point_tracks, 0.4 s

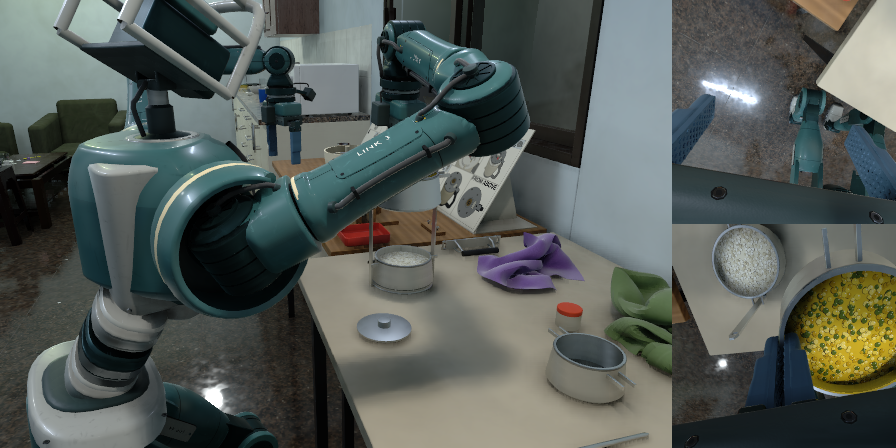R 105 -102 888, -2 91 42, 30 41 -86, 3. L -121 -161 1172, 1 95 32, 52 27 -81, 110. Base. Camera 455, -1 -95 -32
0: (399.2, 96.6, 0.838)
1: (391.8, 163.3, 0.899)
2: (397.0, 167.4, 0.878)
10: (280.5, 101.0, 1.134)
11: (295.8, 158.3, 1.120)
12: (271.3, 149.6, 1.225)
base: (0.000, 0.000, 0.000)

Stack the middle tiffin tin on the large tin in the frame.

0: (399.1, 96.3, 0.845)
1: (392.0, 162.8, 0.904)
2: (396.6, 166.4, 0.886)
10: (280.4, 101.0, 1.134)
11: (295.8, 158.2, 1.120)
12: (271.2, 149.6, 1.225)
